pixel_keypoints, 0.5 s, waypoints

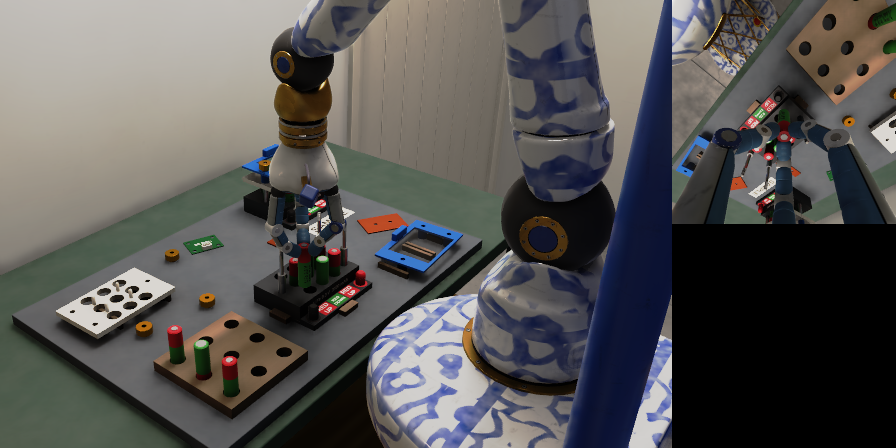R -42 27 975, -1 88 48, -92 -20 35, 11, tips 0 -14 145, 12 7 145, -11 6 145. Base. Camera 630, 2 -88 -48

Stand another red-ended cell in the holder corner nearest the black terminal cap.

R474409526484532525464526524t500520488i473485479m527485479 B500500500
